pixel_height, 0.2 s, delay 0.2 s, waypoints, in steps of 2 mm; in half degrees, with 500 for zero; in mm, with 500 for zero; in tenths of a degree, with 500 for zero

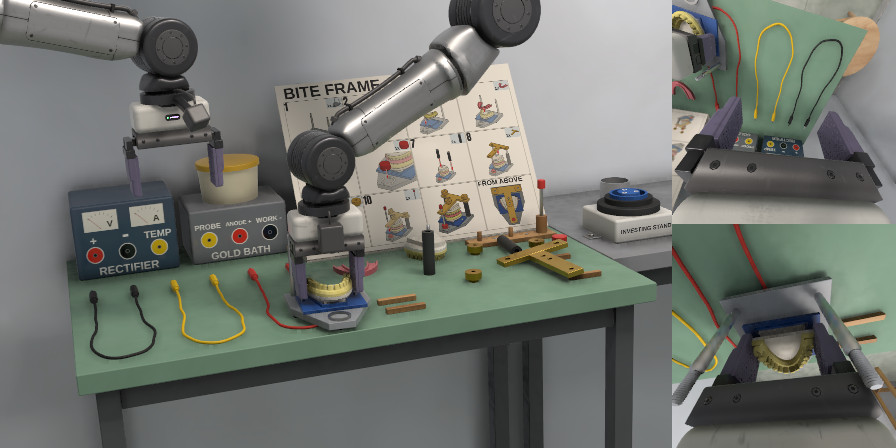R -38 449 1344, 0 100 -1, 98 0 20, 66. L -226 284 1312, 0 100 0, -95 0 -30, 94. Base. Camera 1337, -2 26 96, 100 6 0

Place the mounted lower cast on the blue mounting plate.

R328283444501500500510 L176179527 B500500500
